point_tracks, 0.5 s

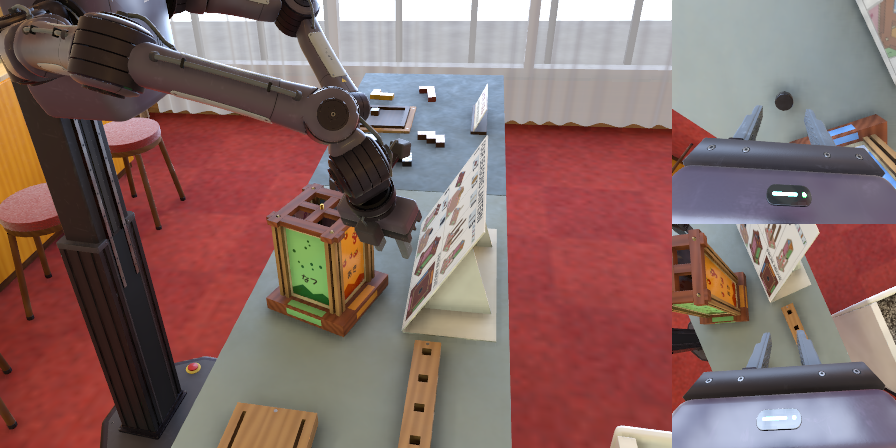R 90 35 979, 29 53 80, 85 24 -47, 36. L 35 -19 1542, 5 84 54, 50 44 -75, 60. Base. Camera 1694, -6 -84 -54
0: (373.9, 202.8, 0.883)
1: (376.3, 240.5, 0.992)
2: (408.0, 249.5, 0.965)
10: (347.0, 172.8, 1.478)
11: (357.5, 222.4, 1.512)
12: (341.0, 208.5, 1.572)
base: (0.000, 0.000, 0.000)

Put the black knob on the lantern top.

0: (374.0, 202.8, 0.883)
1: (376.4, 240.6, 0.991)
2: (408.0, 249.6, 0.965)
10: (347.8, 181.0, 1.490)
11: (358.2, 230.1, 1.525)
12: (341.8, 215.9, 1.585)
